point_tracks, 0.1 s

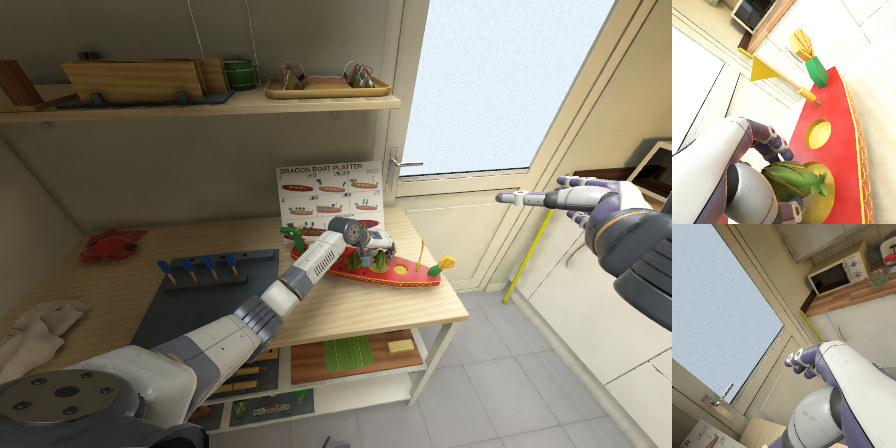R 299 -49 363, -29 -29 91, 95 -20 24, 96, tips 15 -12 123, 21 106 124, 4 106 125, -13 107 122, -28 104 102. L 150 112 819, 12 62 77, -93 35 -13, 38, tips 14 -21 124, 24 -75 125, 6 -72 125, -10 -43 56, -22 -42 51. Base. Head 24 38. Camera 673, 0 -79 -62
0: (655.9, 209.1, 0.254)
1: (505.3, 196.7, 0.350)
2: (564.4, 183.7, 0.377)
3: (0.015, -0.012, 0.123)
4: (0.021, 0.106, 0.124)
5: (0.004, 0.106, 0.125)
6: (-0.013, 0.107, 0.122)
7: (-0.028, 0.104, 0.102)
10: (380.2, 235.7, 0.726)
11: (371.7, 259.6, 0.815)
12: (387.3, 253.3, 0.823)
13: (0.014, -0.021, 0.124)
14: (0.024, -0.075, 0.125)
15: (0.006, -0.072, 0.125)
16: (-0.010, -0.043, 0.056)
17: (-0.022, -0.042, 0.051)
base: (0.000, 0.000, 0.000)
head: (0.416, 0.663)

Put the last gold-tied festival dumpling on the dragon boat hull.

0: (656.2, 209.2, 0.254)
1: (505.5, 196.9, 0.350)
2: (564.6, 183.8, 0.377)
10: (379.9, 237.4, 0.731)
11: (373.5, 260.2, 0.821)
12: (385.1, 255.5, 0.827)
13: (0.015, -0.031, 0.122)
14: (0.023, -0.069, 0.124)
15: (0.006, -0.067, 0.124)
17: (-0.021, -0.042, 0.051)
